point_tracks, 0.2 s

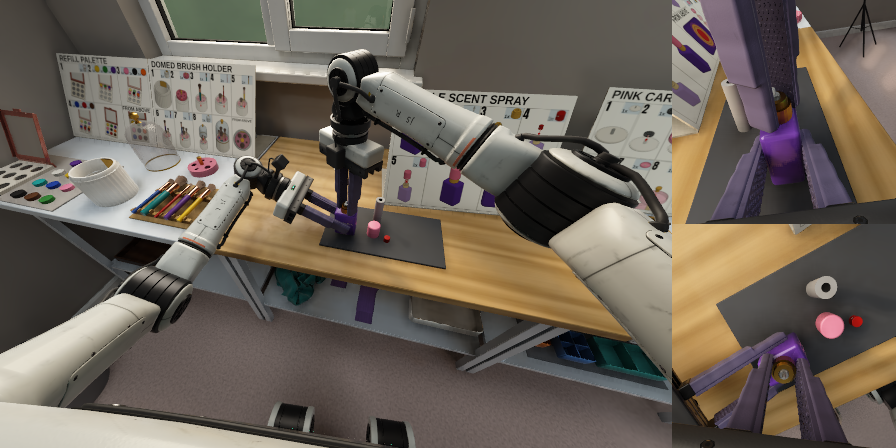R 26 -42 523, 0 69 72, 65 55 -52, 24. L 24 -4 562, 88 44 16, -23 70 -67, 34. Base. Camera 444, 0 -69 -73
0: (348.0, 158.9, 0.436)
1: (339.6, 200.2, 0.535)
2: (352.5, 209.9, 0.512)
10: (301.4, 199.3, 0.543)
11: (342.4, 229.1, 0.544)
12: (346.8, 214.1, 0.580)
base: (0.000, 0.000, 0.000)

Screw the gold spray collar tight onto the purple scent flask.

0: (347.9, 159.0, 0.436)
1: (337.9, 199.0, 0.538)
2: (354.2, 211.3, 0.509)
10: (301.4, 199.2, 0.543)
11: (343.0, 227.5, 0.548)
12: (346.5, 215.3, 0.577)
